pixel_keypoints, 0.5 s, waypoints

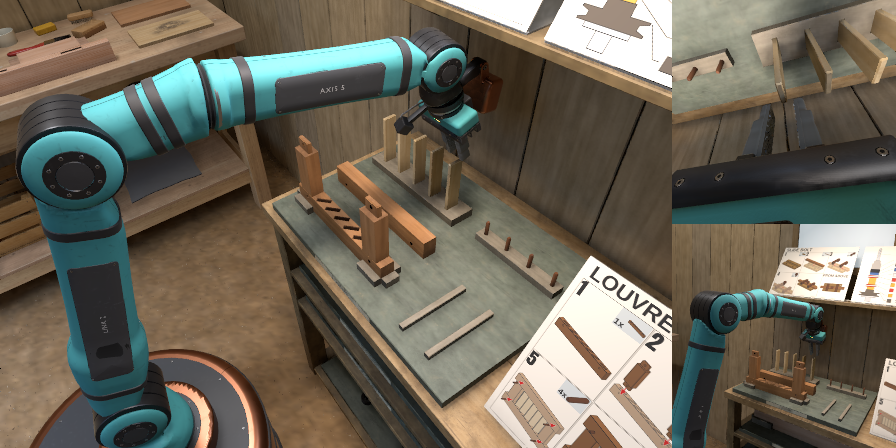R 240 -147 949, 37 52 77, -53 -56 64, 24. Base. Camera 771, -9 -71 -70

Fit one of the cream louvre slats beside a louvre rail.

R607349530627417528611402527 B500500500
